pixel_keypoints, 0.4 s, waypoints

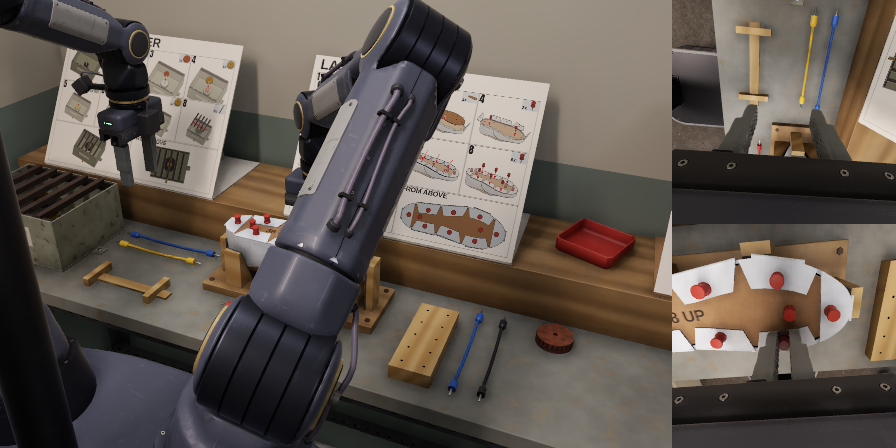R -20 35 1088, -1 87 48, 92 20 -34, 11. L -338 -90 1165, -1 88 48, 40 -44 81, 54. Base. Camera 689, 1 -87 -49

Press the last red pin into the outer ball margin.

R487428499481527498492531501 L294320500317408500290432500 B500500500
